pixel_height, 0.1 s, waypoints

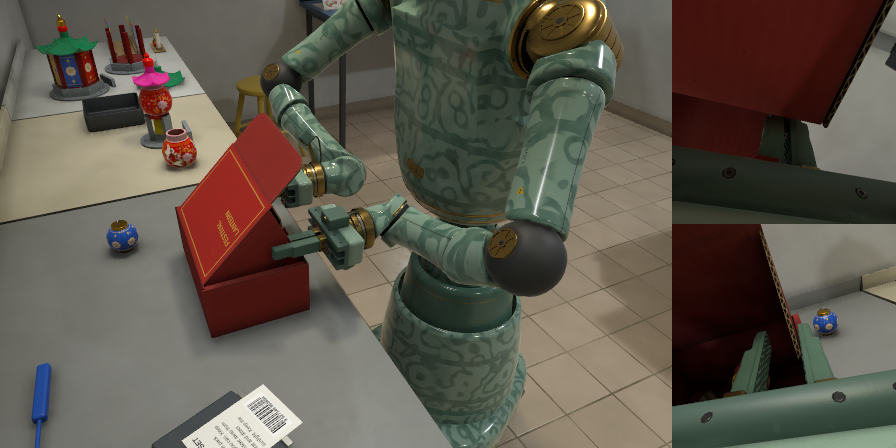R -176 476 835, -93 -4 -35, -35 5 93, 28. L -90 471 643, -90 -3 -44, 44 7 -89, 3. Base. Camera 599, 0 55 83, 100 0 0

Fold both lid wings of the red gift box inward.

R245187127501500499499 L277250126501499498502 B500500500
